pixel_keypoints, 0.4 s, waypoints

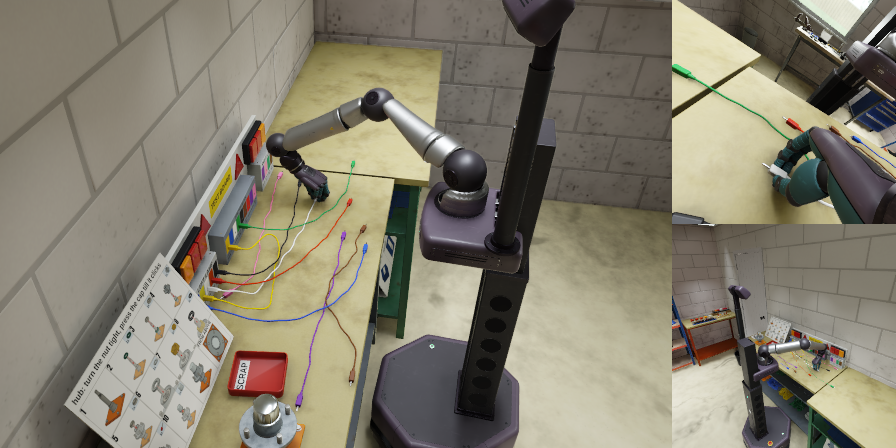R -65 -93 2044, 2 72 70, 96 17 -20, 7, tips 15 35 124, 24 58 125, 6 58 125, -10 41 57, -21 40 52. Base. Camera 2070, 0 -78 -62

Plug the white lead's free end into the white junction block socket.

R476411492476452492481453493t502518494i498491497m500492497r499501499l500501499 B500500500
